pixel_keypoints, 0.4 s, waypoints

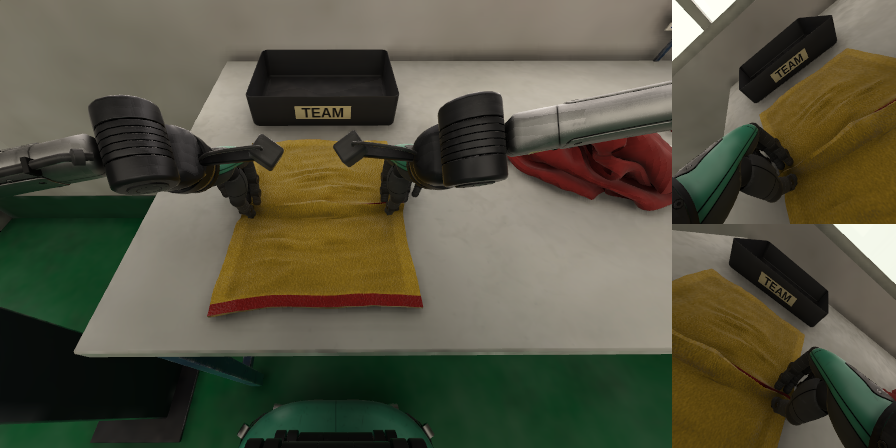R 90 -40 442, -6 59 81, 0 -81 59, 10, tips 16 32 125, 21 55 126, 4 58 125, -12 55 122, -28 56 109. L -142 -35 438, 5 58 81, 1 81 -58, 12, tips 16 -30 125, 21 -56 126, 4 -58 125, -12 -55 122, -28 -61 110. Base. Head 0 38. Camera 1153, 0 -58 -81

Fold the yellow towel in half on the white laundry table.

R572376506553472511551459497t499507500i500494499m500492500r500493500l500494500 L386380505414475512416461495t499493500i500509498m500508500r500508500l500510500 B500500500
